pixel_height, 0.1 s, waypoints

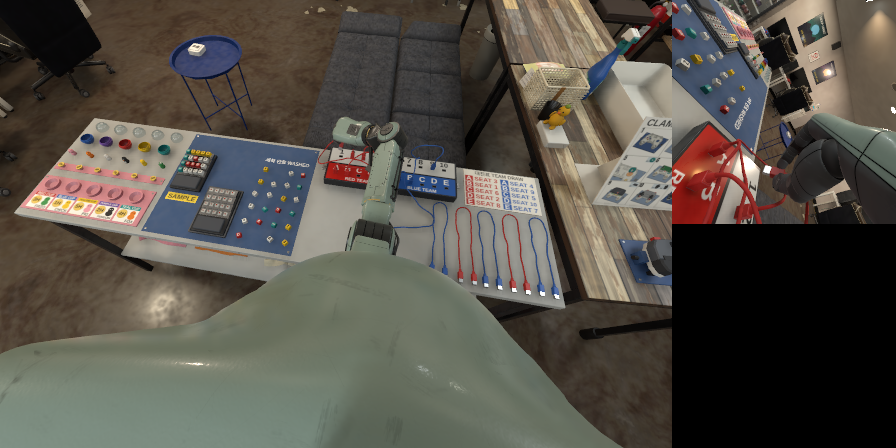R 24 731 723, -8 84 54, -90 -29 33, 0, tips 18 42 149, 22 70 151, 8 54 76, -13 51 67. Base. Camera 846, 0 88 47, 100 0 0

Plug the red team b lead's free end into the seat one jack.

R342144100500500500499t503515495i502484494m500500500r500500500 B500500500
